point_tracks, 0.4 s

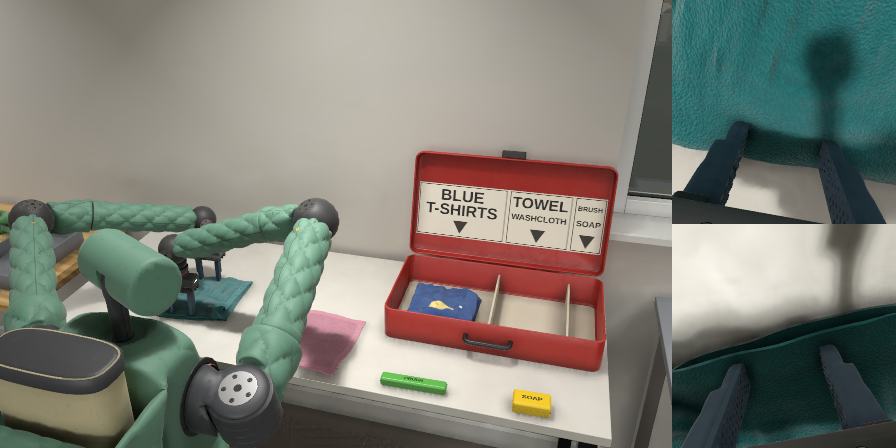R -469 260 2035, 3 90 44, -97 -9 24, 52. L -418 173 2210, 3 90 44, -97 -8 23, 52. Base. Camera 1146, -3 -90 -44
0: (176.5, 274.1, 1.983)
1: (192.6, 309.4, 2.027)
2: (171.0, 306.6, 2.044)
10: (204.8, 243.2, 2.157)
11: (199.0, 273.9, 2.219)
12: (219.0, 276.2, 2.202)
base: (0.000, 0.000, 0.000)

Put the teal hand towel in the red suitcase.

0: (176.9, 275.7, 1.985)
1: (192.9, 311.0, 2.029)
2: (171.3, 308.2, 2.046)
10: (205.1, 244.6, 2.160)
11: (199.3, 275.3, 2.221)
12: (219.3, 277.5, 2.205)
